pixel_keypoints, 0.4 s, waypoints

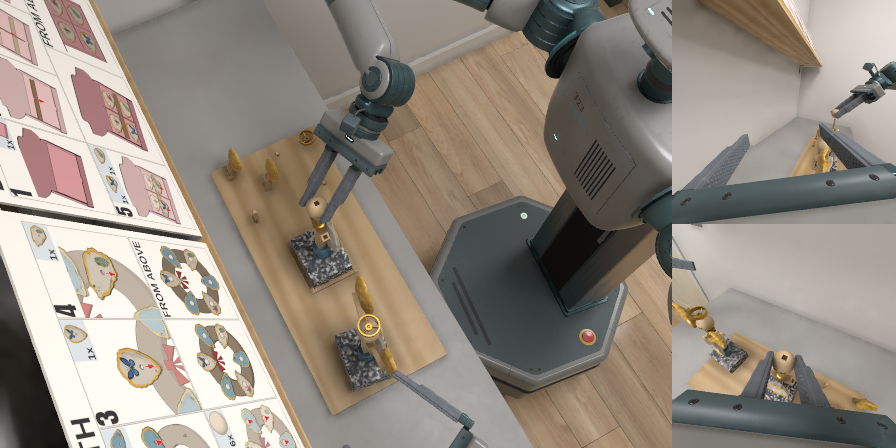R -34 -29 1242, -45 77 45, -74 -61 29, 38. L 61 296 1086, -79 -53 31, 58 -81 8, 128. Base. Camera 1404, -1 -39 -92

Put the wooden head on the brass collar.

R512398510491491511471467508 L601853500565723500511841500 B500500500
